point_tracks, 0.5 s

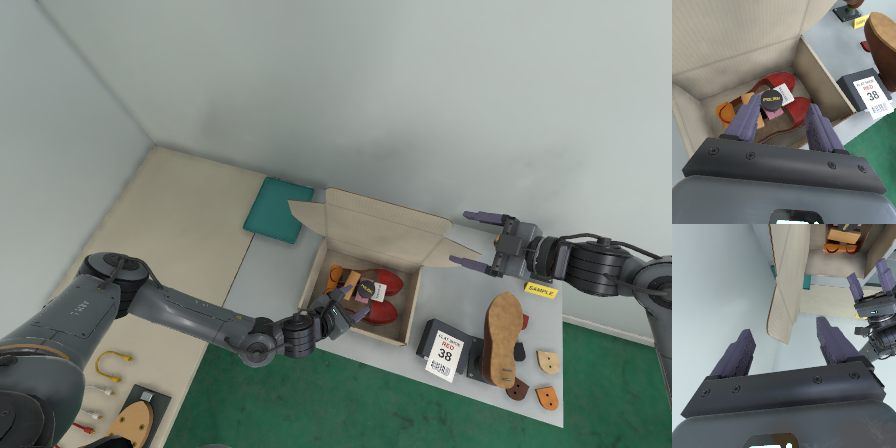R 260 28 605, -64 -18 74, -32 95 -4, 83. L 50 200 779, 62 -15 77, 59 74 -33, 61. Base. Head 20 66. Camera 1791, 0 -41 -91
0: (530.5, 252.3, 0.516)
1: (471.2, 212.9, 0.607)
2: (455.9, 261.3, 0.603)
10: (324.5, 318.1, 0.686)
11: (363.9, 312.8, 0.765)
12: (344.9, 287.4, 0.792)
base: (0.000, 0.000, 0.000)
head: (0.349, 1.150)

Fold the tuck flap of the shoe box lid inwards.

0: (530.5, 252.4, 0.516)
1: (471.2, 213.0, 0.607)
2: (455.8, 261.3, 0.603)
10: (324.4, 318.1, 0.686)
11: (363.8, 312.8, 0.765)
12: (344.8, 287.4, 0.792)
base: (0.000, -0.019, 0.050)
